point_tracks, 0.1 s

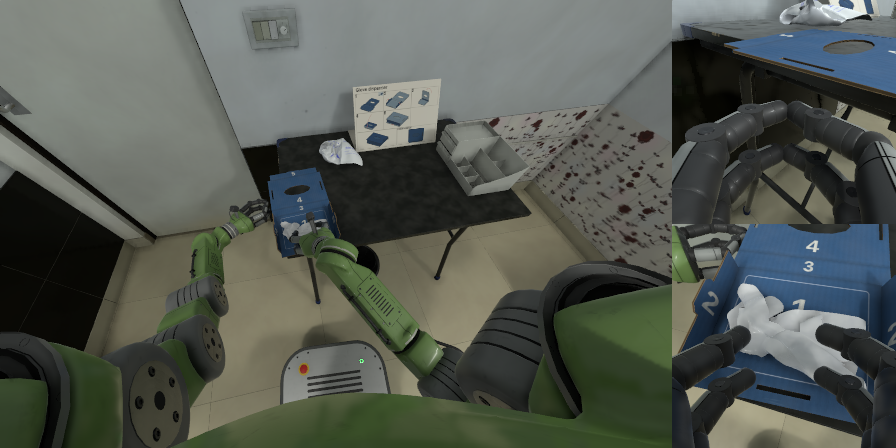R -89 33 714, -36 -17 92, 88 -38 28, 46, tips 18 -31 146, 18 31 146, -18 31 146, -18 -31 146. L -281 -71 903, 59 -58 57, 80 49 -33, 0, tips 18 8 146, 18 -5 146, -18 -7 146, -18 6 146. Base. Head -7 56. Camera 1421, 0 -56 -83
0: (318.0, 243.0, 0.604)
1: (297.0, 237.7, 0.704)
2: (316.3, 229.4, 0.723)
3: (0.018, -0.031, 0.146)
4: (0.018, 0.031, 0.146)
5: (-0.018, 0.031, 0.146)
6: (-0.018, -0.031, 0.146)
10: (239.4, 222.5, 0.835)
11: (266.0, 206.3, 0.900)
12: (262.5, 204.0, 0.906)
13: (0.018, 0.008, 0.146)
14: (0.018, -0.005, 0.146)
15: (-0.018, -0.007, 0.146)
16: (-0.018, 0.006, 0.146)
base: (0.000, 0.000, 0.000)
head: (-0.118, 0.979)

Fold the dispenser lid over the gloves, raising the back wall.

0: (322.0, 242.4, 0.615)
1: (296.8, 236.1, 0.706)
2: (314.9, 226.2, 0.728)
4: (0.018, 0.031, 0.147)
5: (-0.018, 0.032, 0.147)
10: (239.4, 222.5, 0.835)
11: (266.1, 206.3, 0.900)
12: (262.5, 204.0, 0.906)
13: (0.018, 0.006, 0.145)
14: (0.018, -0.001, 0.145)
15: (-0.018, -0.003, 0.144)
16: (-0.018, 0.003, 0.145)
head: (-0.116, 0.979)
